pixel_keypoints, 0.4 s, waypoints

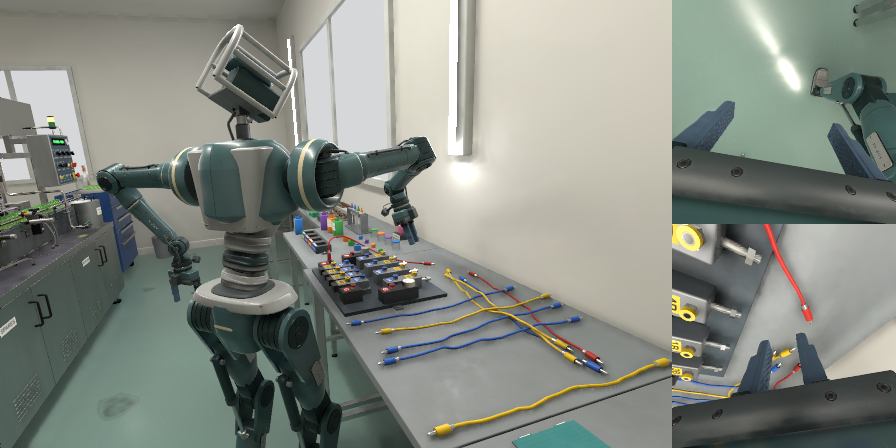R 287 60 1345, 35 94 1, 55 -22 81, 29. L -544 282 1337, 7 97 21, 88 4 -47, 110. Base. Camera 1332, -6 -97 -22

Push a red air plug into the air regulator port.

R561479516573524513577519514 L347567500 B500500500
